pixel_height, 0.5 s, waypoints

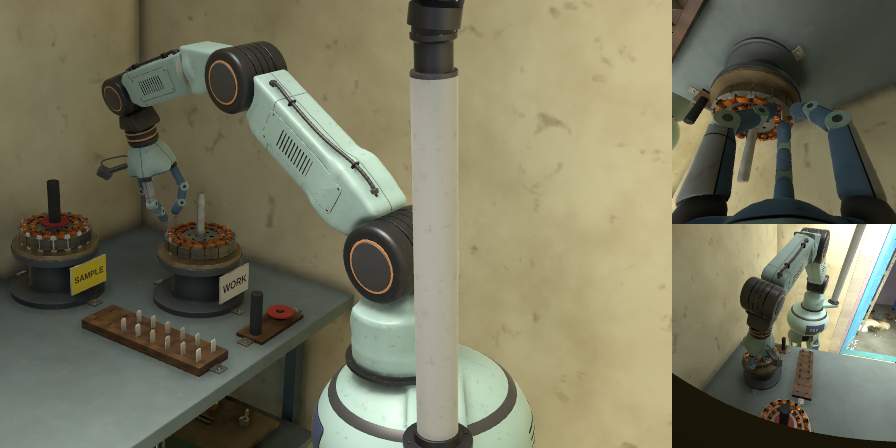R -292 633 1622, 26 96 10, 13 -14 98, 18, tips 0 -17 146, 14 8 146, -15 9 146. Base. Camera 806, 3 37 93, 100 -7 0

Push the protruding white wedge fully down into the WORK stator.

R165219154500500500501t500500500i501501499m500500501
